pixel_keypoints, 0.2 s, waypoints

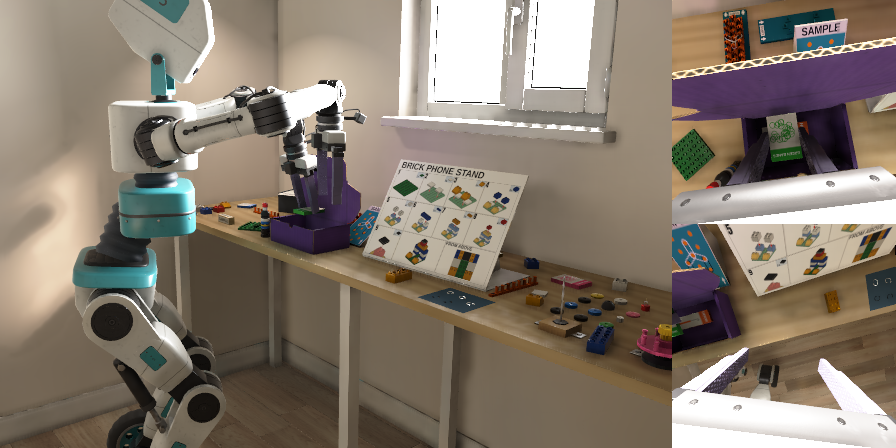R -17 -75 1655, -1 98 21, 28 21 -94, 128. L -83 -51 1963, 19 91 37, 64 17 -75, 54. Base. Camera 480, 1 -98 -21

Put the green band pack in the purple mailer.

R493386500 L464420500478476502466472498 B500500500
